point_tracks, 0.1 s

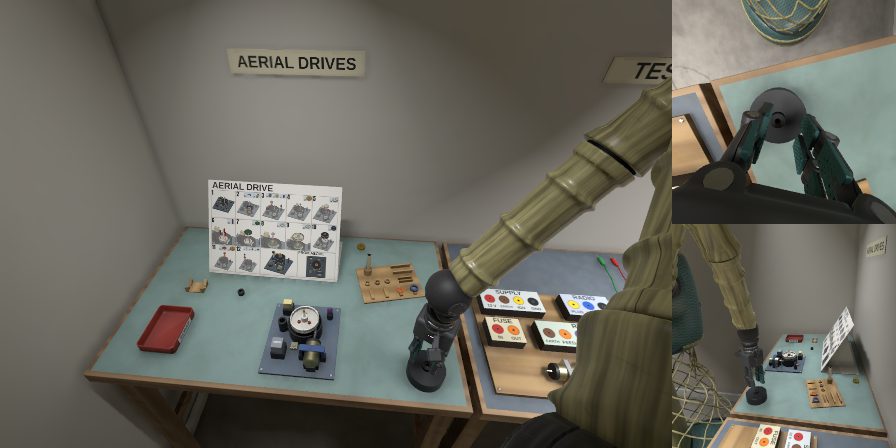R 212 308 771, -1 77 63, -82 -37 44, 38. Base. Head -28 39. Camera 1633, 0 -77 -63
0: (435.9, 325.2, 0.696)
1: (437.6, 361.8, 0.759)
2: (414.2, 348.3, 0.784)
base: (0.000, 0.000, 0.000)
head: (-0.480, 0.687)

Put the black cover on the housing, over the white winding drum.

0: (439.7, 326.6, 0.695)
1: (441.4, 363.2, 0.757)
2: (417.9, 349.7, 0.783)
